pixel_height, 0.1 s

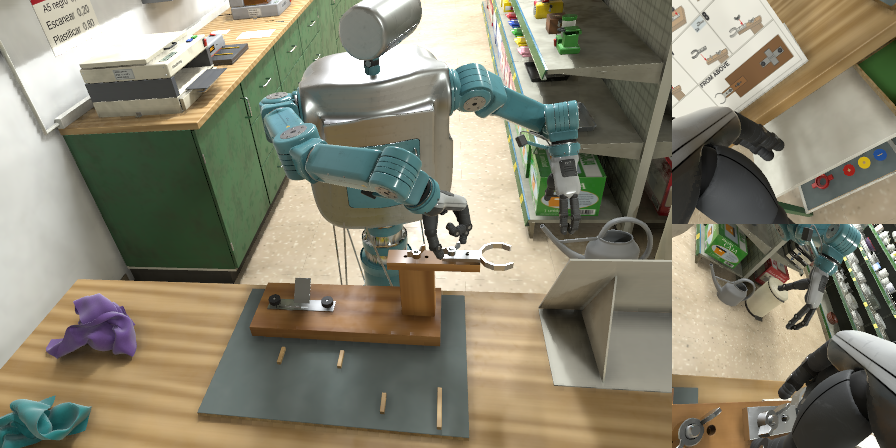R 139 598 734, 11 98 -13, 81 -1 59, 28, tips 15 18 124, 15 76 125, 6 44 74. L 433 730 978, -1 99 13, -5 -13 99, 96, tips 15 12 123, 21 -106 124, 4 -106 125. Base. Camera 812, -8 58 81, 99 13 0

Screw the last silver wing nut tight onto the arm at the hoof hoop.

R449244214484464486484t500511500i501490500 L556211082
